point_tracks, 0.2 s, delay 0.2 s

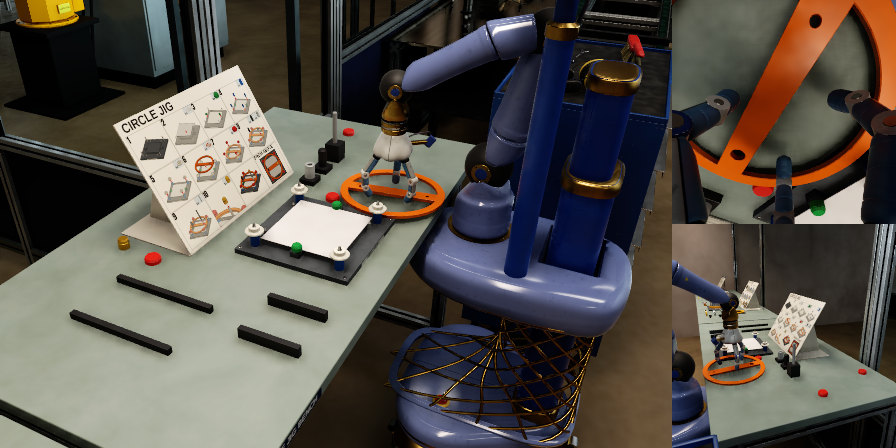R 130 -84 1486, 0 85 53, -30 51 -81, 90, tips 0 -54 147, 46 27 147, -46 26 147. Base. Camera 747, 0 -85 -53
0: (392.5, 141.6, 1.422)
1: (395.0, 177.5, 1.531)
2: (384.4, 198.8, 1.442)
3: (0.000, -0.054, 0.147)
4: (0.046, 0.027, 0.147)
5: (-0.046, 0.026, 0.147)
base: (0.000, 0.000, 0.000)

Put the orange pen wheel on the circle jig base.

0: (392.0, 146.1, 1.428)
1: (394.5, 181.5, 1.537)
2: (383.9, 203.1, 1.447)
3: (0.000, -0.053, 0.147)
5: (-0.046, 0.027, 0.146)
